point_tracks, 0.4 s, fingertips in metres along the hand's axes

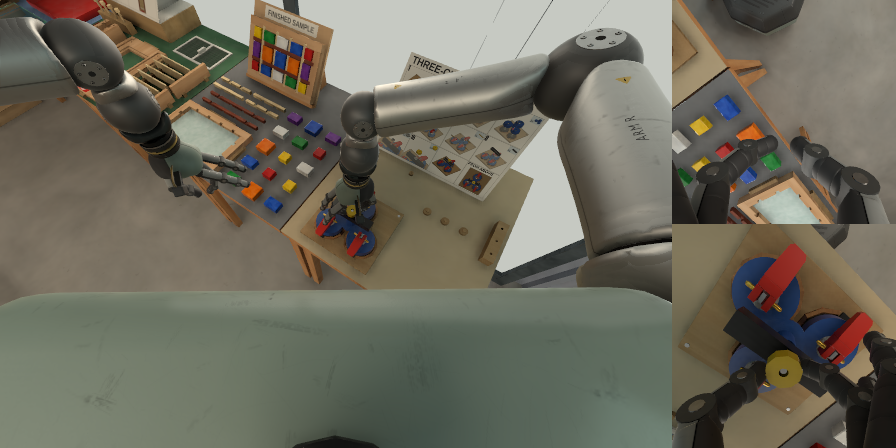R 45 -39 697, 0 42 91, -99 15 -7, 26, tips 0 -23 145, 23 78 145, 0 21 146, -23 78 145. L -315 -80 598, 0 43 90, -95 28 -13, 10, tips 0 15 145, 23 -102 129, 0 -13 146, -23 -102 129. Base. Camera 730, 0 -42 -91
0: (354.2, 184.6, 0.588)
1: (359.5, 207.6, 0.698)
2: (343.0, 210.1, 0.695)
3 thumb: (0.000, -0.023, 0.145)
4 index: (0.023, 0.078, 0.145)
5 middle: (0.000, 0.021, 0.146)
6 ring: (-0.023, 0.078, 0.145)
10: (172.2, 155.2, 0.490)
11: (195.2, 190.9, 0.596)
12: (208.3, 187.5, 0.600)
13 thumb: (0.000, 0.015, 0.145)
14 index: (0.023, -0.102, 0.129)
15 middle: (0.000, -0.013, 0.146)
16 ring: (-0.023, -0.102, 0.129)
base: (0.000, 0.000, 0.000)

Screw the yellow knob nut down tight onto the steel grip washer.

0: (355.0, 184.0, 0.588)
1: (356.0, 212.2, 0.692)
2: (347.5, 205.0, 0.701)
3 thumb: (0.000, -0.016, 0.143)
5 middle: (0.000, 0.009, 0.143)
10: (172.2, 155.0, 0.490)
11: (195.1, 190.7, 0.596)
12: (208.3, 187.3, 0.600)
13 thumb: (0.000, 0.015, 0.144)
14 index: (0.023, -0.103, 0.129)
